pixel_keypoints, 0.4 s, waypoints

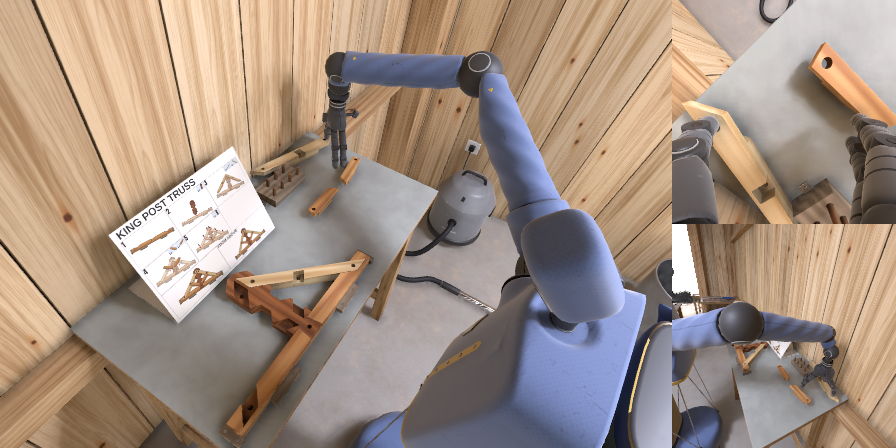R -12 -289 1550, -9 69 72, 26 71 -66, 152, tips 0 -91 177, 15 91 178, -15 91 178. Base. Camera 1024, 10 -66 -74

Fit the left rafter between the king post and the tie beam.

R498337487491361486501397490t500511500i500487500m500488499 B500500500
